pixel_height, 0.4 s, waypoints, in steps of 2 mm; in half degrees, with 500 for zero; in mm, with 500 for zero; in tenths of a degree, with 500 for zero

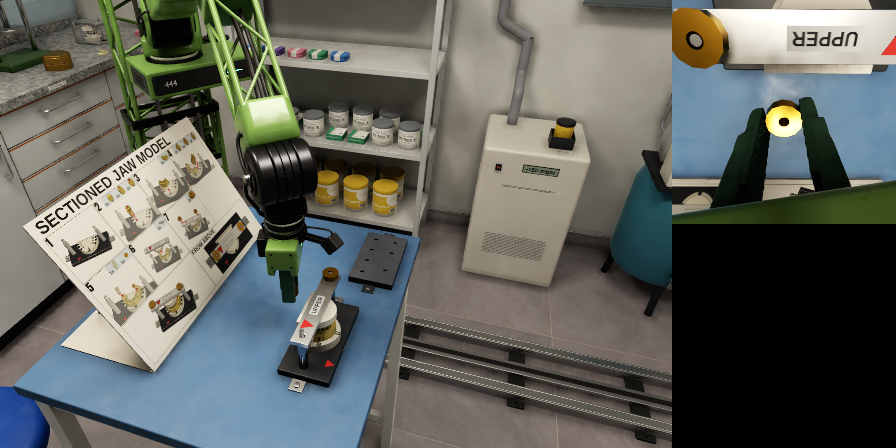R -82 580 619, 0 100 -1, -5 0 -100, 27. Base. Camera 1513, 0 57 82, 100 1 0

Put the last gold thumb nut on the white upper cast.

R289275495500449500473 B500500500
